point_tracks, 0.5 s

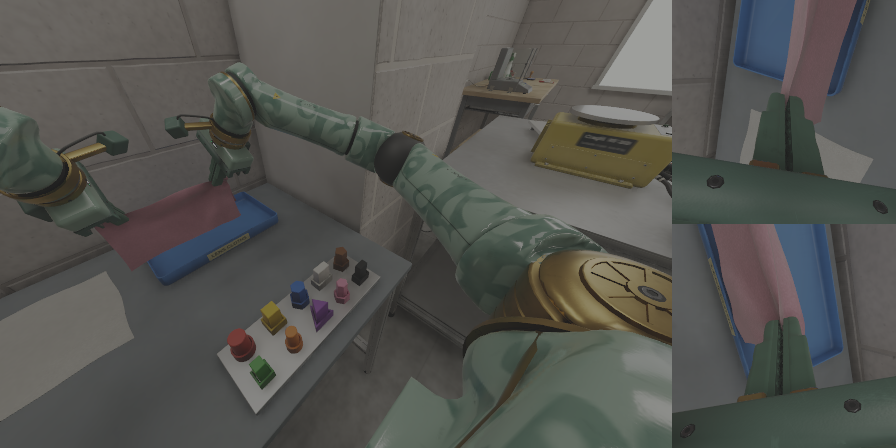R -271 -102 505, -54 52 66, -62 -78 9, 2. L -393 -14 401, -25 31 92, 62 78 -9, 2. Base. Camera 460, 0 -77 -63
0: (226.9, 136.9, 0.426)
1: (217.8, 181.5, 0.504)
2: (212.2, 174.2, 0.506)
10: (55.7, 183.8, 0.291)
11: (118.9, 220.2, 0.400)
12: (112.4, 210.8, 0.402)
base: (0.000, 0.000, 0.000)

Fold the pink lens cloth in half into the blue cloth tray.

0: (232.3, 135.0, 0.438)
1: (221.5, 177.4, 0.517)
2: (216.5, 170.8, 0.519)
10: (70.5, 179.9, 0.303)
11: (127.0, 214.0, 0.413)
12: (121.0, 205.5, 0.414)
